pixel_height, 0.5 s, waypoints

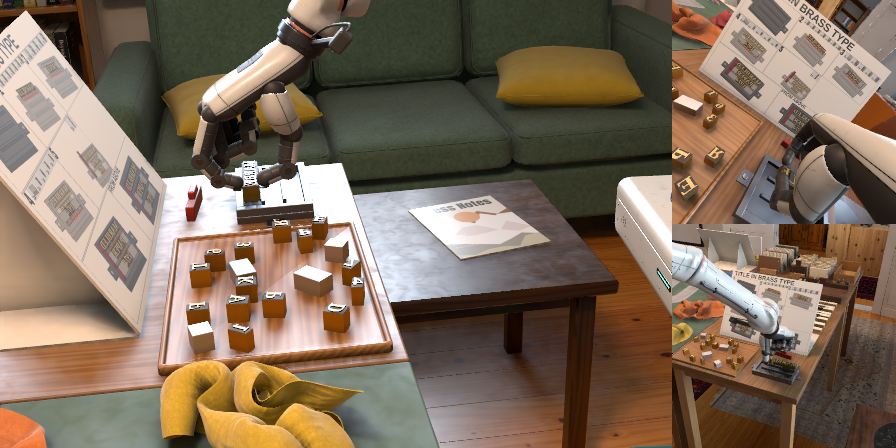R -136 441 1129, 0 100 -3, -99 -1 -13, 6, tips 25 47 155, 25 85 157, 9 64 89, -14 61 79, -31 59 73. Camera 474, -2 40 91, 100 5 0

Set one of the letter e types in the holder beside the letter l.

R250190027500501499499t500499500i500501500m500499501r500500499l501499501
